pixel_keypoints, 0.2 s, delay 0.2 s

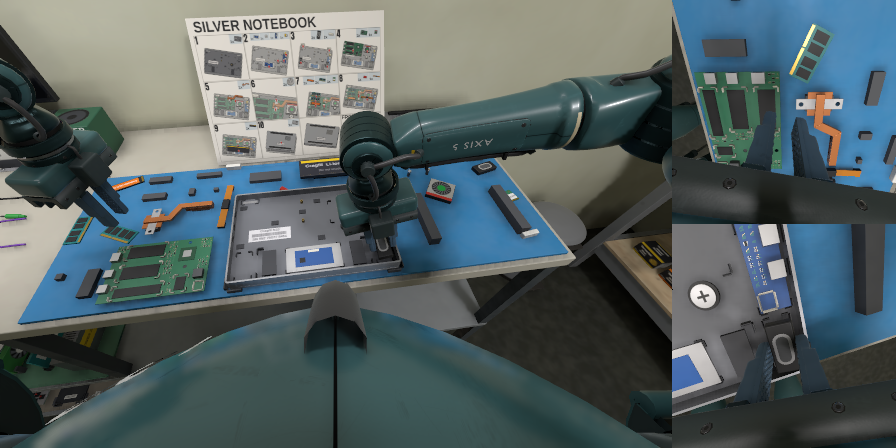R 81 30 480, 22 58 79, 97 -25 -9, 25. L -367 -17 448, 1 63 78, 10 -78 62, 18. Base. Head 0 52. Camera 440, 0 -62 -78

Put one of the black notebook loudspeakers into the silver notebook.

R537464516535530512553524514 L219393500 B500500500
